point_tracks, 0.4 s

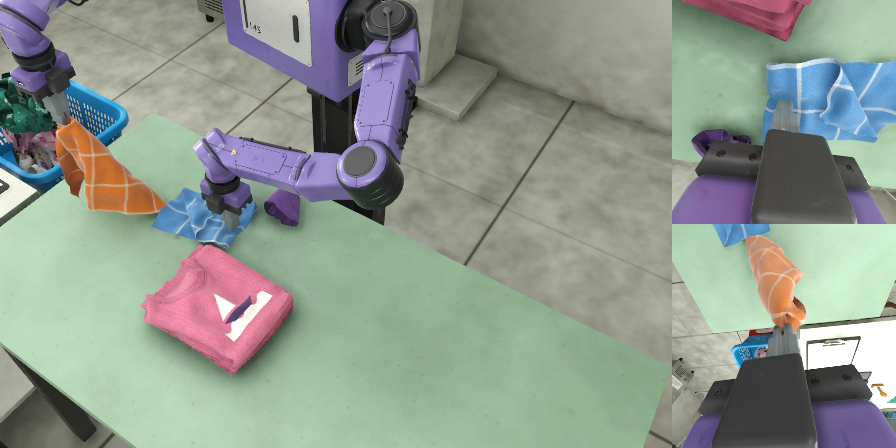R -531 -210 1203, 0 65 76, -49 66 -56, 2. L -225 -2 1344, 0 65 76, -87 -38 32, 0. Base. Camera 1835, 0 -65 -76
0: (37.8, 62.3, 1.111)
1: (64.8, 111.3, 1.209)
2: (56.3, 117.8, 1.197)
10: (223.5, 183.5, 1.253)
11: (227.4, 220.3, 1.348)
12: (234.9, 223.8, 1.341)
base: (0.000, 0.000, 0.000)

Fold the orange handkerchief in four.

0: (41.4, 59.4, 1.094)
1: (68.0, 109.6, 1.191)
2: (60.5, 115.7, 1.180)
10: (224.0, 184.6, 1.255)
11: (228.0, 221.3, 1.350)
12: (235.5, 224.7, 1.343)
